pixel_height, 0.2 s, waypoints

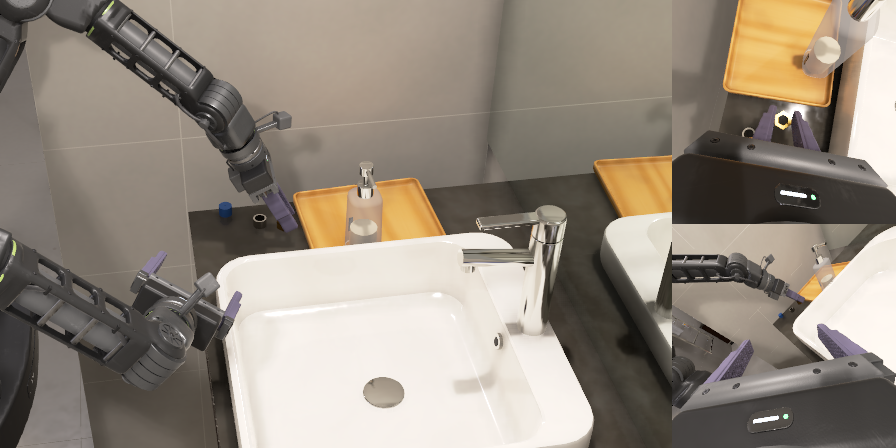R -177 1054 1200, 10 36 93, 88 39 -25, 110. L -60 1193 1530, 42 90 7, 18 0 -98, 28. Camera 1247, 1 62 79, 100 -2 0

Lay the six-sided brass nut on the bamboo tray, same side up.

R195281193500500500500 L318206043501494499472
